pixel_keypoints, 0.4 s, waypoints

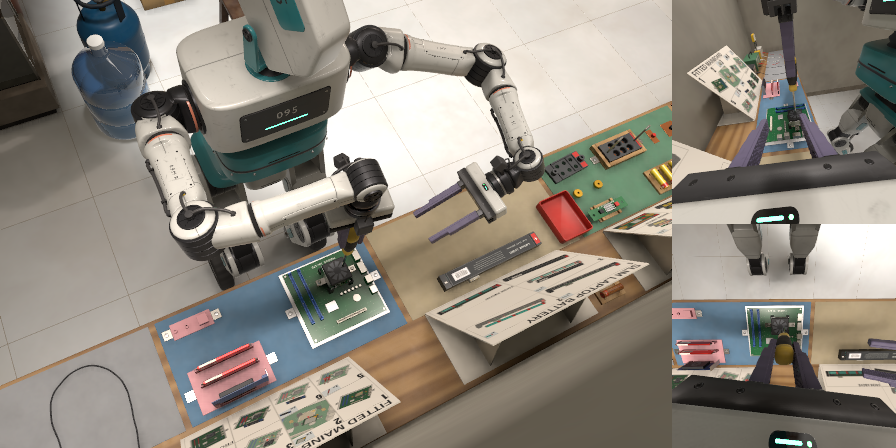R 31 33 1191, -8 42 90, 95 -24 20, 28. L 205 4 1246, -84 52 15, -45 -83 34, 58. Base. Camera 1335, 9 -42 -90

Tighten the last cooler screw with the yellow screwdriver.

R504496496495534498503528495 L635459500 B500500500
